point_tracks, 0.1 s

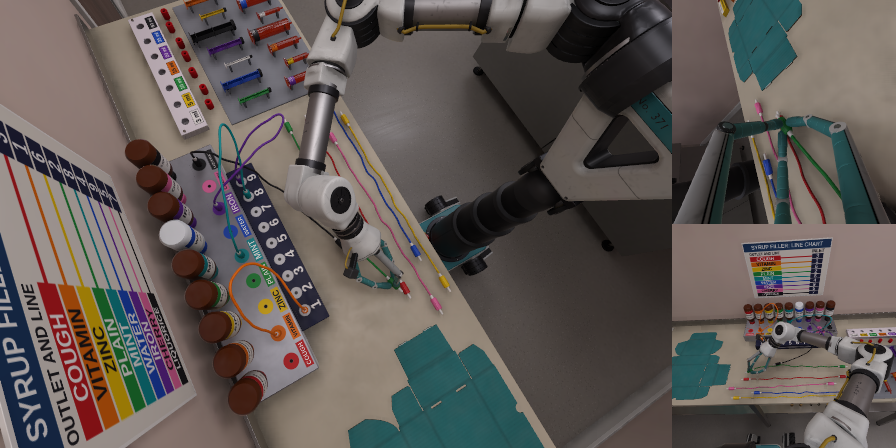R 131 135 731, 50 62 60, -61 -23 76, 9, tips 0 -8 198, 10 4 199, -12 4 199. Base. Camera 784, 7 -26 -96
0: (368.6, 251.6, 0.659)
1: (396.0, 283.0, 0.720)
2: (386.7, 278.4, 0.742)
3: (0.000, -0.008, 0.198)
4: (0.010, 0.004, 0.199)
5: (-0.012, 0.004, 0.199)
base: (0.000, 0.000, 0.000)

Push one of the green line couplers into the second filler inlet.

0: (374.3, 246.7, 0.617)
1: (394.3, 280.3, 0.690)
2: (386.3, 277.9, 0.702)
3: (0.000, -0.001, 0.196)
4: (-0.009, -0.003, 0.191)
5: (0.007, -0.003, 0.191)
